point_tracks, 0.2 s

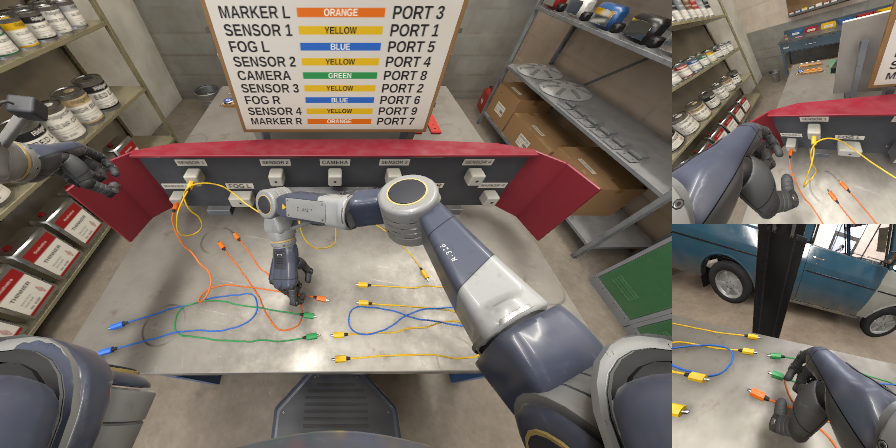R -75 169 604, 36 64 68, -23 77 -60, 15, tips 17 26 106, 17 68 108, 6 44 74, -10 40 66, -21 39 59. L -445 -84 484, 32 41 85, 50 69 -52, 15, tips 17 -26 106, 17 -68 108, 6 -43 74, -10 -40 66, -21 -39 60. Base. Head 0 52. Camera 1435, 0 -61 -79
0: (281.8, 264.3, 0.522)
1: (307.8, 282.4, 0.614)
2: (303.7, 295.1, 0.593)
3: (0.017, 0.026, 0.106)
4: (0.017, 0.068, 0.108)
5: (0.006, 0.044, 0.074)
6: (-0.010, 0.040, 0.066)
7: (-0.021, 0.039, 0.059)
10: (38.3, 141.0, 0.382)
11: (119.7, 187.6, 0.475)
12: (119.3, 177.4, 0.494)
13: (0.017, -0.026, 0.106)
14: (0.017, -0.068, 0.108)
15: (0.006, -0.043, 0.074)
16: (-0.010, -0.040, 0.066)
17: (-0.021, -0.039, 0.060)
base: (0.000, 0.000, 0.000)
head: (-0.002, 0.908)

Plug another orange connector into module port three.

0: (282.1, 266.2, 0.529)
1: (307.7, 283.6, 0.621)
2: (303.7, 296.3, 0.600)
5: (0.006, 0.043, 0.073)
7: (-0.022, 0.040, 0.059)
10: (38.5, 140.9, 0.382)
11: (119.8, 187.6, 0.475)
12: (119.4, 177.3, 0.494)
14: (0.018, -0.068, 0.107)
16: (-0.010, -0.041, 0.066)
17: (-0.021, -0.039, 0.059)
head: (-0.005, 0.907)
